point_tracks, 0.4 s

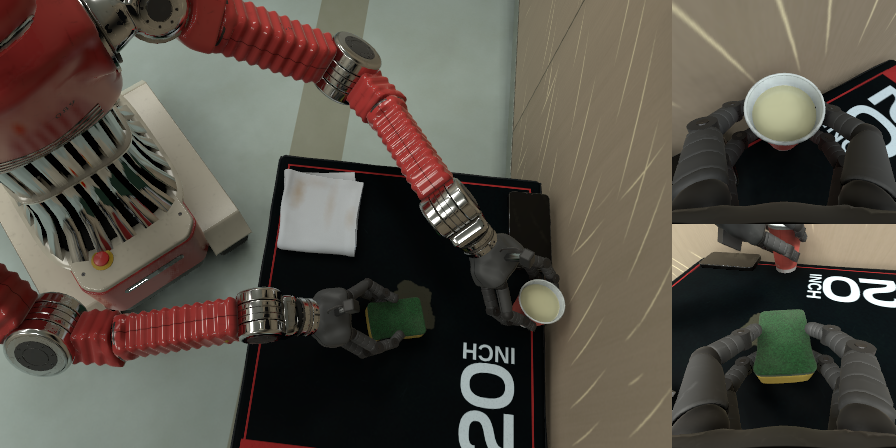R 89 163 999, 86 10 50, 10 92 -37, 47, tips 18 -32 147, 18 31 147, -18 32 147, -18 -32 146. L 334 136 988, 66 68 32, -62 73 -30, 59, tips 18 38 147, 18 -37 147, -18 -35 147, -18 35 147. Camera 1427, 0 -38 -93
0: (326.1, 316.6, 0.939)
1: (384.3, 299.2, 1.011)
2: (389.6, 337.7, 0.987)
3: (0.018, -0.032, 0.147)
4: (0.018, 0.031, 0.147)
5: (-0.018, 0.032, 0.147)
6: (-0.018, -0.032, 0.146)
10: (491.6, 256.4, 0.950)
11: (520.1, 321.5, 0.977)
12: (544.0, 285.7, 1.000)
13: (0.018, 0.038, 0.147)
14: (0.018, -0.037, 0.147)
15: (-0.018, -0.035, 0.147)
16: (-0.018, 0.035, 0.147)

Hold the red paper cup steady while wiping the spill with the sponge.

0: (282.1, 309.6, 0.940)
1: (343.3, 292.6, 1.012)
2: (347.6, 331.1, 0.987)
5: (-0.018, 0.027, 0.146)
6: (-0.018, -0.024, 0.146)
10: (491.2, 256.7, 0.950)
11: (521.9, 318.4, 0.979)
12: (541.4, 289.2, 0.998)
13: (0.018, 0.035, 0.147)
14: (0.018, -0.033, 0.147)
15: (-0.018, -0.034, 0.146)
16: (-0.018, 0.034, 0.146)
